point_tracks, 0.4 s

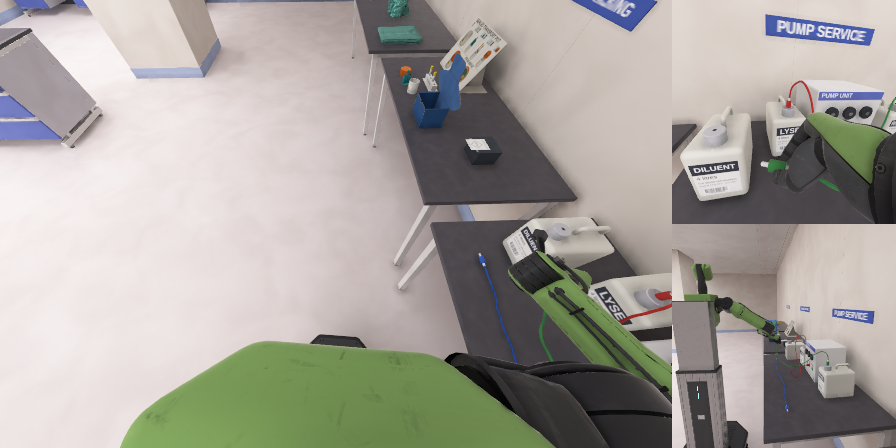R 558 128 586, 34 9 94, 90 27 -35, 5, tips 17 32 124, 16 59 126, 6 45 62, -11 43 56. Base. Head 4 58. Camera 777, 0 -53 -85
0: (579.5, 278.5, 0.473)
1: (542.4, 270.2, 0.590)
2: (554.3, 273.4, 0.581)
3: (0.017, 0.032, 0.124)
4: (0.016, 0.059, 0.126)
5: (0.006, 0.045, 0.062)
6: (-0.011, 0.043, 0.056)
base: (0.000, 0.000, 0.000)
head: (0.071, 1.011)

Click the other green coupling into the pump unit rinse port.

0: (588.8, 278.5, 0.446)
1: (555.4, 272.7, 0.558)
2: (565.8, 276.1, 0.549)
3: (0.018, 0.047, 0.119)
4: (0.018, 0.044, 0.121)
